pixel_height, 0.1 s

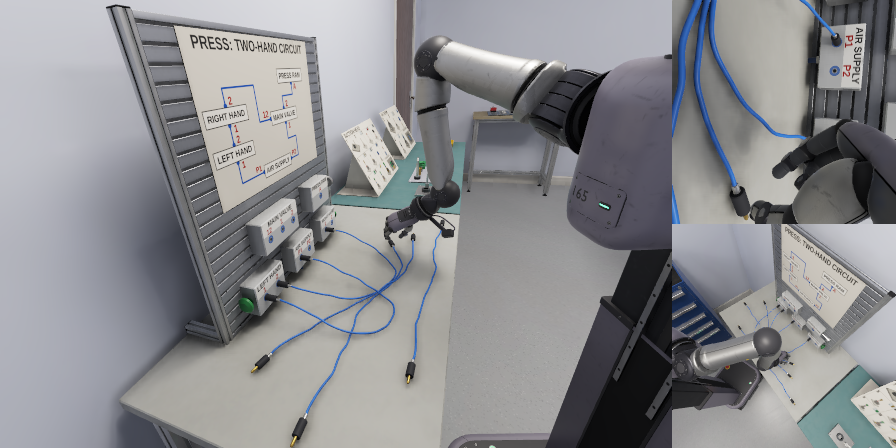R 136 431 771, -7 82 56, -99 0 -12, 13, tips 12 21 104, 13 57 105, 5 37 62, -8 33 56. Base. Camera 479, -4 44 90, 100 8 0

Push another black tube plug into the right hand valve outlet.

R393237040t501500500i500499500m500500500r500500499 B500500500
